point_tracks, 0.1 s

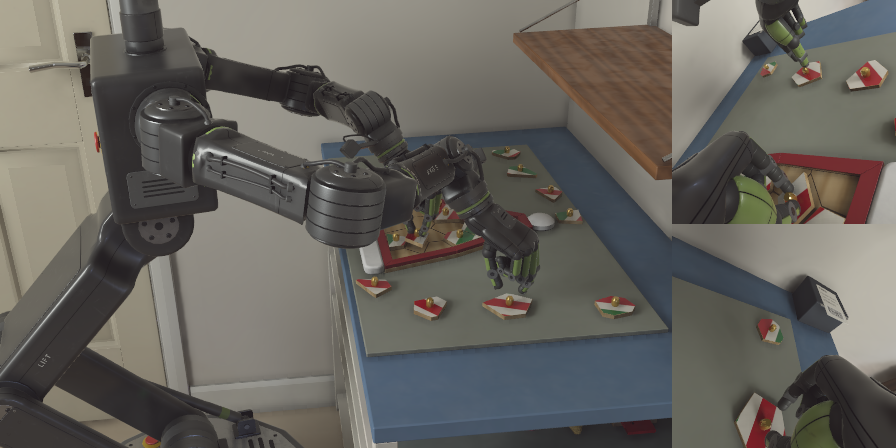R 273 93 1372, 4 89 45, 90 16 -40, 12, tips 15 28 124, 15 66 126, 7 43 74, -10 40 66, -22 39 59. L 146 7 1565, 4 89 45, -86 -19 46, 1, tips 15 -35 124, 16 -56 126, 6 -45 63, -10 -42 56, -22 -42 51. Base. Camera 757, -4 -90 -44
0: (513.4, 213.5, 1.319)
1: (499.4, 280.5, 1.379)
2: (519.7, 284.3, 1.366)
3: (0.015, 0.028, 0.124)
4: (0.015, 0.066, 0.126)
5: (0.007, 0.043, 0.074)
6: (-0.010, 0.040, 0.066)
7: (-0.022, 0.039, 0.059)
10: (417.2, 165.0, 1.511)
11: (411.6, 226.0, 1.570)
12: (422.2, 228.3, 1.560)
13: (0.015, -0.035, 0.124)
14: (0.016, -0.056, 0.126)
15: (0.006, -0.045, 0.063)
16: (-0.010, -0.042, 0.056)
17: (-0.022, -0.042, 0.051)
base: (0.000, 0.000, 0.000)

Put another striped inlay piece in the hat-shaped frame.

0: (513.4, 213.5, 1.319)
1: (499.5, 280.5, 1.379)
2: (519.7, 284.4, 1.366)
3: (0.015, 0.027, 0.124)
4: (0.015, 0.067, 0.126)
5: (0.007, 0.044, 0.074)
7: (-0.021, 0.039, 0.060)
10: (417.4, 165.1, 1.511)
11: (412.0, 226.1, 1.569)
12: (422.2, 228.3, 1.560)
13: (0.018, -0.050, 0.119)
14: (0.018, -0.041, 0.121)
16: (-0.010, -0.043, 0.056)
17: (-0.021, -0.041, 0.052)
